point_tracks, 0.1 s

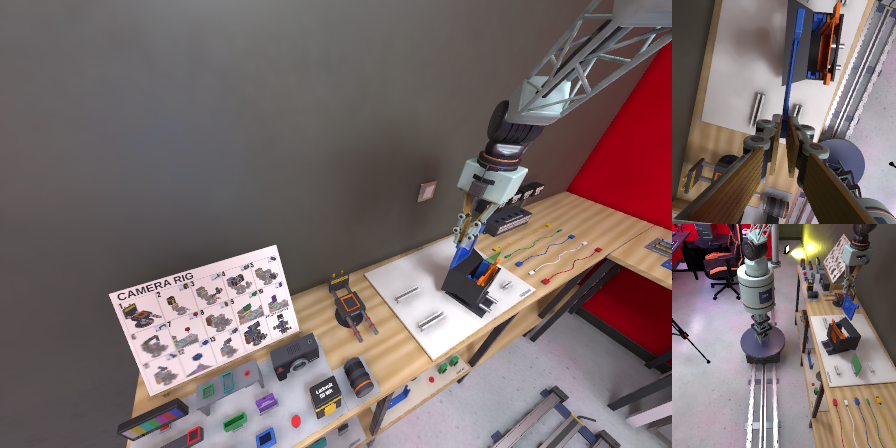R 395 43 719, -2 80 60, 59 49 -64, 8. Base. Camera 815, 0 -80 -60
0: (476.8, 204.2, 0.647)
1: (457.8, 234.6, 0.728)
2: (466.1, 239.4, 0.710)
base: (0.000, 0.000, 0.000)

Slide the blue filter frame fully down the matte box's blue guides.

0: (495.7, 204.4, 0.646)
1: (476.3, 235.6, 0.725)
2: (482.8, 238.9, 0.712)
